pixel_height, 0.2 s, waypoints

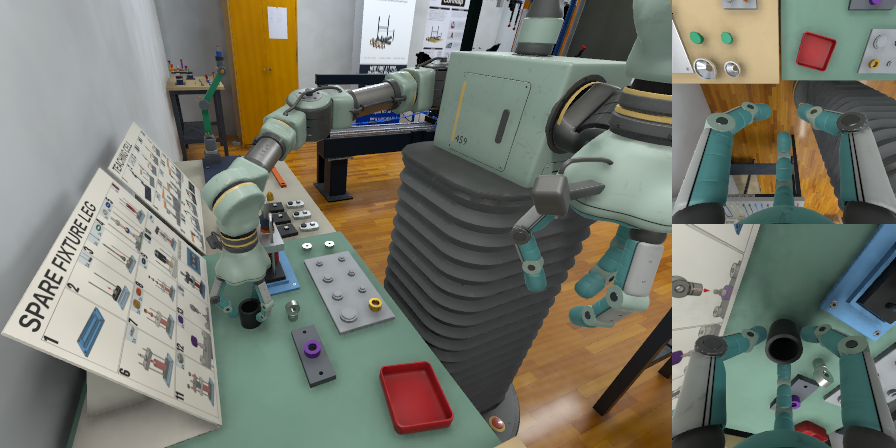R -151 467 455, 0 100 0, 93 0 37, 45, tips 0 -31 146, 26 15 147, -27 16 146. L 231 203 230, 0 100 1, -79 0 61, 36, tips 0 26 146, 22 -13 147, -22 -13 147. Base. Camera 505, 2 51 86, 100 -4 0

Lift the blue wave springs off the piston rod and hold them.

R248303045500500500501i501500500m500500500 L569290302500500500501t500500500i500500500m500500500 B500500500
